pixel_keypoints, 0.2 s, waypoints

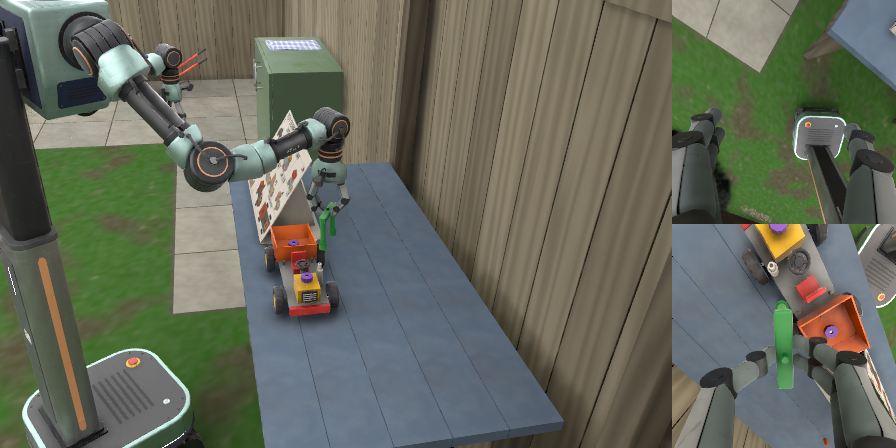R -20 -35 1561, -4 86 51, -95 -18 24, 12, tips 0 -15 144, 12 15 146, -12 15 146. L -561 -351 2107, -4 86 51, 67 40 -62, 126, tips 0 75 145, 12 -74 147, -12 -74 147. Base. Camera 1778, 4 -86 -51

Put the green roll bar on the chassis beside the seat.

R489414496490478497483475497t500518491i500485494m500484494 L336299500350358500329340500 B500500500
